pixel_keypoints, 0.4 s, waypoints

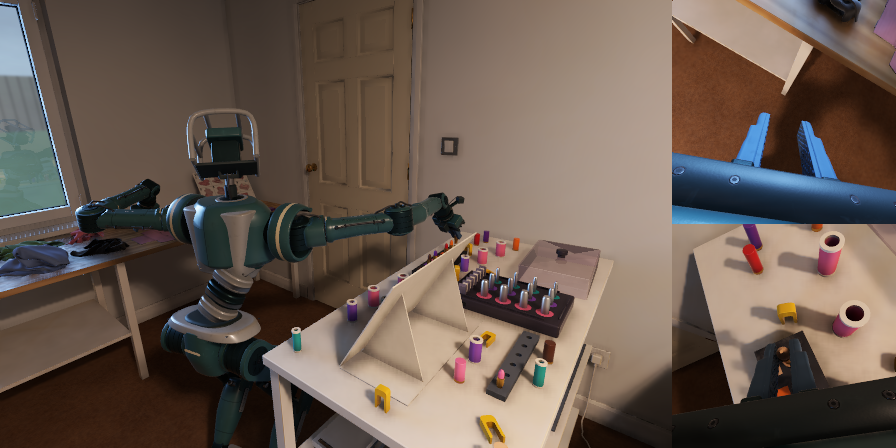R 485 45 1485, 53 61 59, 60 23 -77, 14. L -857 14 1614, -43 78 46, 40 -29 87, 33. Base. Camera 603, -3 -95 -30

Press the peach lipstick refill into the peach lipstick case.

R608488501617515497621517504 L310471500 B500500500
